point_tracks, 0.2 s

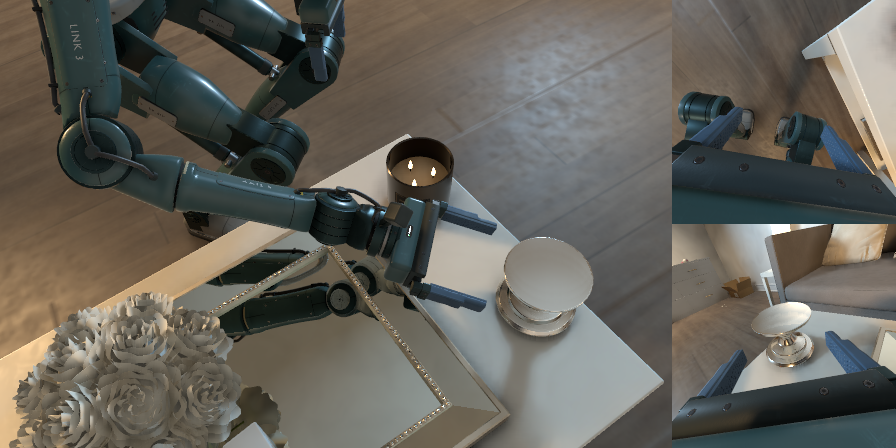R 195 53 711, 95 30 -2, -27 81 -52, 110. L -10 -305 933, 10 56 82, -26 81 -52, 110. Camera 1161, -10 -56 -82
0: (394.4, 235.9, 0.714)
1: (485.7, 223.3, 0.745)
2: (473.4, 306.0, 0.678)
10: (320.7, -12.9, 0.835)
11: (319.0, 74.7, 0.899)
12: (338.8, 27.4, 0.967)

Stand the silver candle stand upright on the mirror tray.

0: (401.5, 239.0, 0.717)
1: (490.8, 235.1, 0.740)
2: (481.9, 298.6, 0.688)
10: (320.7, -12.5, 0.835)
11: (319.0, 75.1, 0.900)
12: (338.8, 27.8, 0.968)
